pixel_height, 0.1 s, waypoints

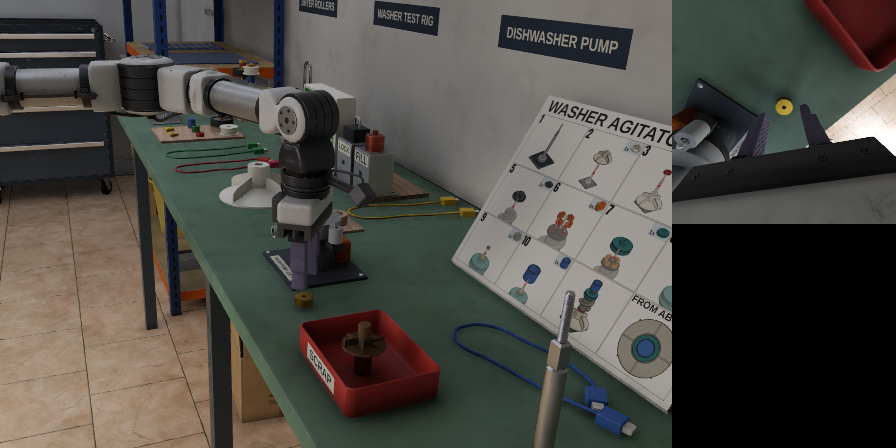R -29 397 847, 1 100 0, -25 0 -97, 44. Camera 448, 1 35 94, 100 -4 0

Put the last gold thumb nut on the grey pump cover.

R304284034500502500500
